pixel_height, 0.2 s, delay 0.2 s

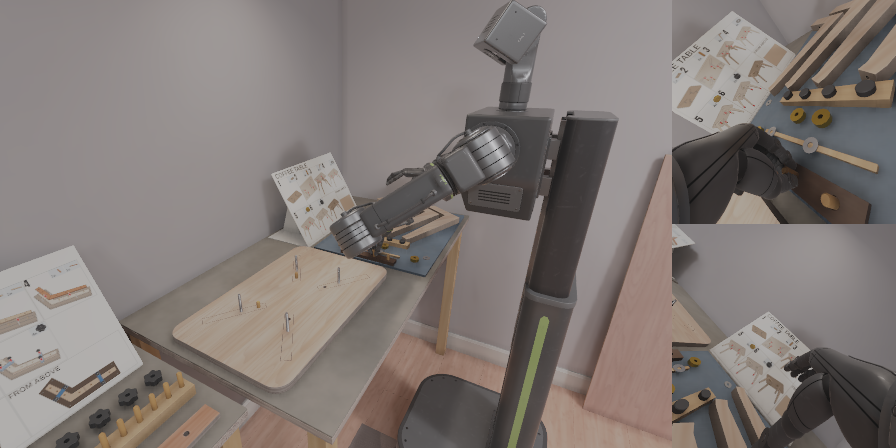R 234 417 1302, -50 86 12, -83 -52 20, 81, tips 13 -10 103, 18 89 104, 3 90 105, -11 90 102, -24 88 86. L 125 567 1088, 0 100 0, 51 0 -86, 2, tips 13 -32 105, 20 -48 105, 5 -47 106, -8 -34 50, -18 -33 45. Base. Camera 605, 0 39 92, 100 1 0

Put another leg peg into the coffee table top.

R398189189500500500500i500500500m500500500r500500500 L365238108500500500498t501491497i499505499m500504498r500499499l500499499 B500500500
